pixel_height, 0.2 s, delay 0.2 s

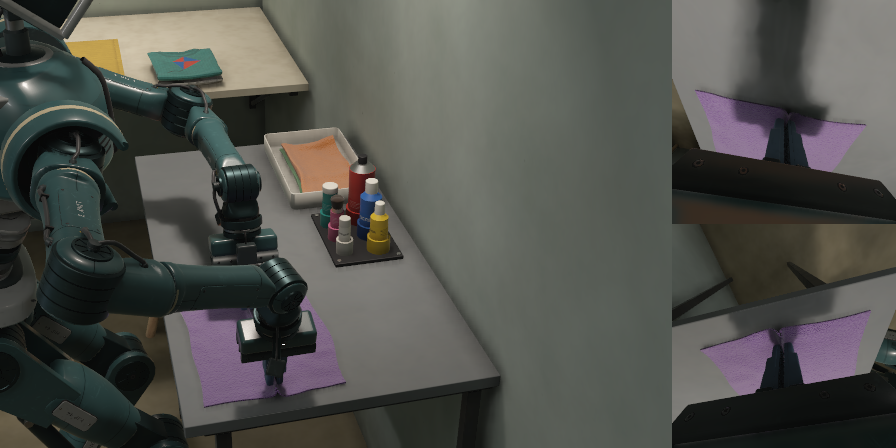R -79 925 1121, -7 97 25, -97 0 -26, 3. L -136 926 1318, 6 97 -25, 97 0 25, 4. Base. Camera 947, 1 50 86, 100 -2 0

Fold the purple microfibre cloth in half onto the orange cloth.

R273336090500500500501 L246264090500500500501 B500500500
